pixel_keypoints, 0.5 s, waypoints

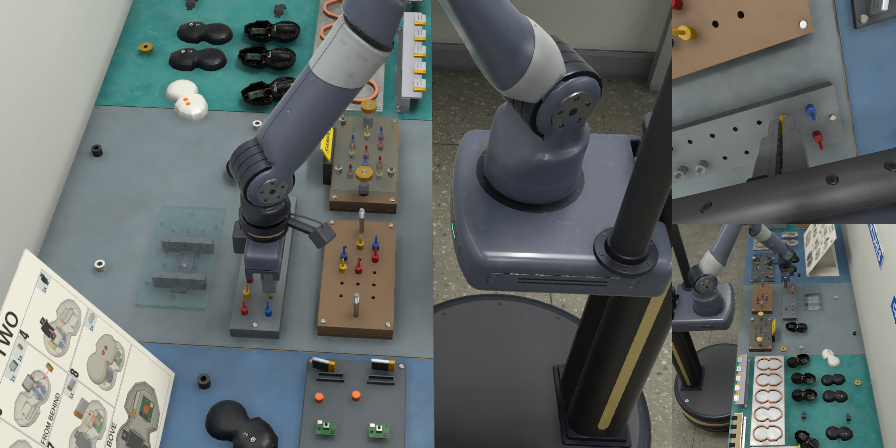R -96 84 1335, -1 67 74, -7 74 -67, 2. Base. Camera 1902, 0 -67 -74

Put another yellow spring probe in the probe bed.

R473481482475559482474574484 B500500500
